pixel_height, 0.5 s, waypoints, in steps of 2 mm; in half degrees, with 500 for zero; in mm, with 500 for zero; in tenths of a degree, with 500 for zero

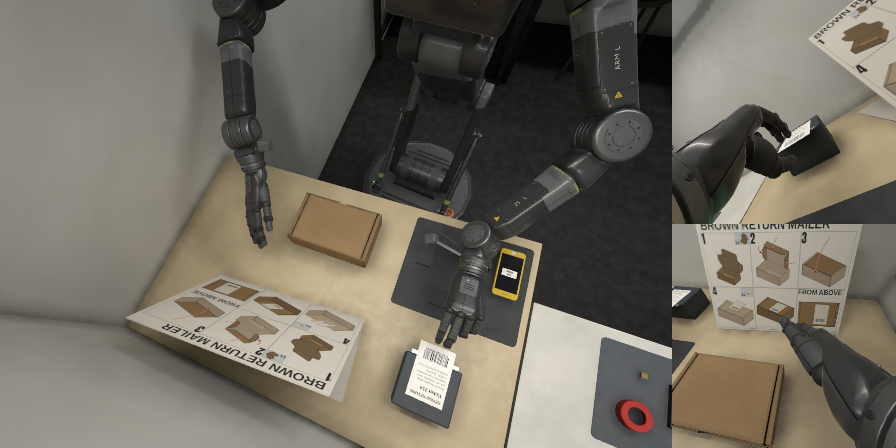R -235 715 333, 54 81 -23, -50 9 -86, 24, tips 59 100 78, 24 134 106, 4 143 112, -17 140 103, -40 120 88. L 127 753 45, -29 64 -71, 24 77 60, 28, tips 15 -25 125, 24 -68 125, 6 -68 126, -10 -40 66, -22 -39 59. Base. Camera 1637, -13 91 38, 99 14 0

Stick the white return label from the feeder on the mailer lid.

R284214461500500500476t463446505i493417520m502401466r507399468l518419475 L443333442500500500499t500500500i500500500m500500500l501500499 B500500500
